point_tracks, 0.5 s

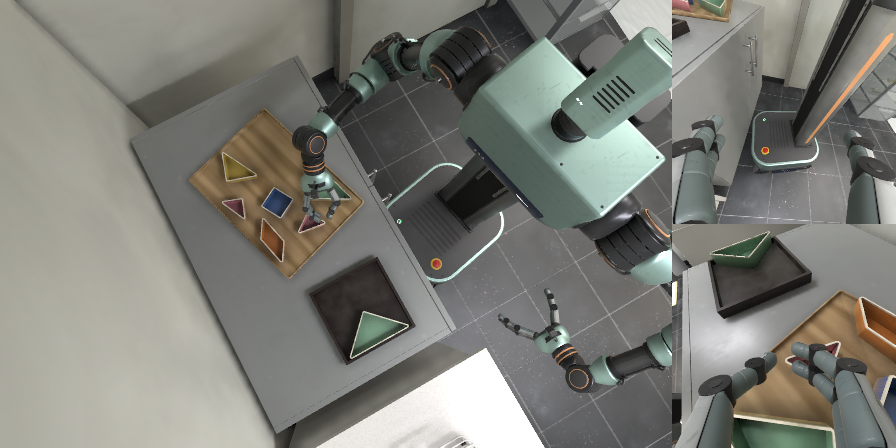R -37 -26 1335, 14 81 57, -99 12 7, 15, tips 0 -16 145, 12 16 146, -12 16 146. L 542 236 1323, -37 -66 65, 85 -52 -5, 126, tips 0 75 145, 12 -74 147, -12 -74 147. Base. Camera 1393, 0 -17 -99
0: (315.5, 178.2, 1.266)
1: (328.2, 213.4, 1.333)
2: (316.3, 214.9, 1.336)
3: (0.000, -0.016, 0.145)
4: (0.012, 0.016, 0.146)
5: (-0.012, 0.016, 0.146)
10: (552.8, 340.3, 1.245)
11: (546.8, 292.4, 1.320)
12: (502.3, 318.6, 1.327)
13: (0.000, 0.075, 0.145)
14: (0.012, -0.074, 0.147)
15: (-0.012, -0.074, 0.147)
base: (0.000, 0.000, 0.000)

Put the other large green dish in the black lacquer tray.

0: (315.4, 178.0, 1.266)
1: (328.0, 213.2, 1.334)
2: (316.2, 214.7, 1.336)
3: (0.000, -0.017, 0.145)
5: (-0.012, 0.015, 0.146)
10: (552.8, 340.0, 1.245)
11: (546.8, 292.2, 1.320)
12: (502.2, 318.4, 1.327)
base: (-0.018, -0.090, -0.044)
